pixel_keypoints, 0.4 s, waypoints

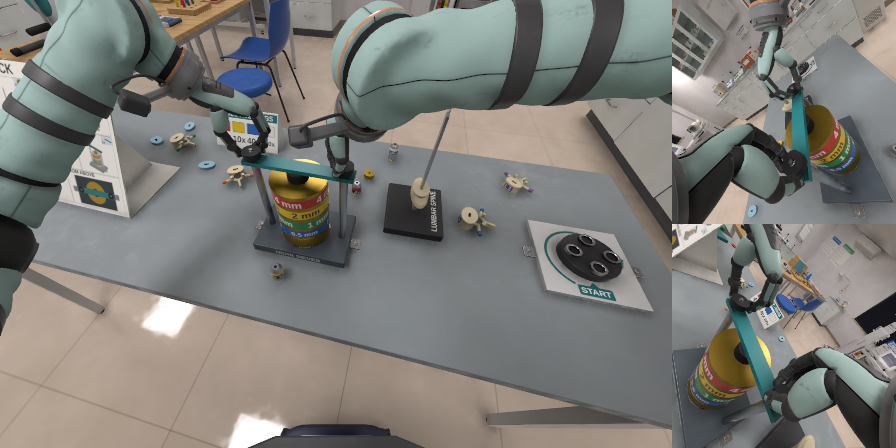R 6 -89 407, -1 62 79, -22 -77 60, 13, tips 21 30 103, 20 52 104, 3 60 105. L -148 -127 436, 0 61 79, -96 24 -18, 19, tips 16 -25 104, 15 -60 106, 3 -51 104. Base. Head 0 36. Camera 478, 0 -62 -79

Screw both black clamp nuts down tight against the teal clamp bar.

R507297496506421508504408488t496519493i497484494m501486495 L388272493405388497419385491t500483494i501516496m500504498 B500500500
